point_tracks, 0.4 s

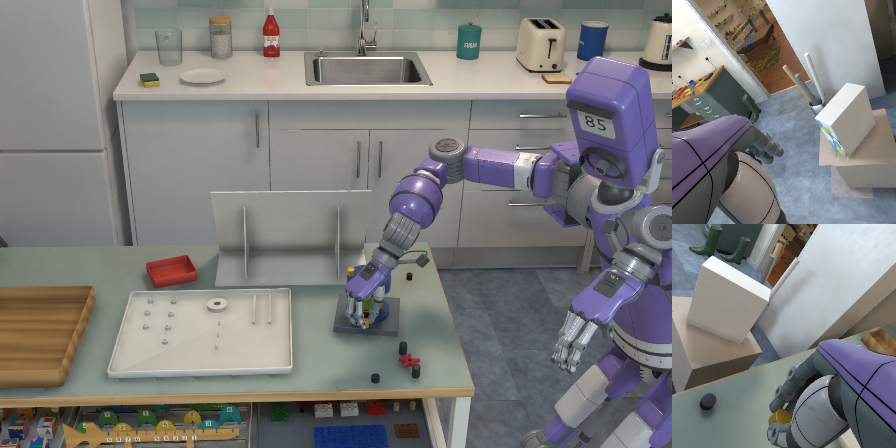R 68 222 1840, -2 88 47, -81 26 -52, 9, tips 16 34 124, 24 57 125, 6 58 125, -10 42 56. L 401 198 1293, -2 88 47, 83 -25 50, 96, tips 15 12 123, 21 -106 124, 4 -106 125, -13 -107 122. Base. Camera 1169, 2 -88 -47
0: (366.5, 275.0, 1.784)
1: (369.5, 317.6, 1.847)
2: (359.4, 321.6, 1.832)
3: (0.016, 0.034, 0.124)
4: (0.024, 0.057, 0.125)
5: (0.006, 0.058, 0.125)
6: (-0.010, 0.042, 0.056)
10: (595.9, 282.3, 1.238)
11: (606.9, 334.1, 1.323)
12: (558.6, 357.4, 1.264)
13: (0.015, 0.012, 0.123)
14: (0.021, -0.106, 0.124)
15: (0.004, -0.106, 0.125)
16: (-0.013, -0.107, 0.122)
base: (0.000, 0.000, 0.000)

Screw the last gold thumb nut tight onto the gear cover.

0: (371.4, 235.4, 1.794)
1: (371.1, 279.1, 1.858)
2: (367.6, 283.1, 1.842)
3: (0.016, 0.044, 0.121)
4: (0.023, 0.052, 0.123)
5: (0.006, 0.052, 0.123)
10: (596.2, 281.9, 1.237)
11: (607.2, 333.7, 1.322)
12: (558.8, 357.1, 1.264)
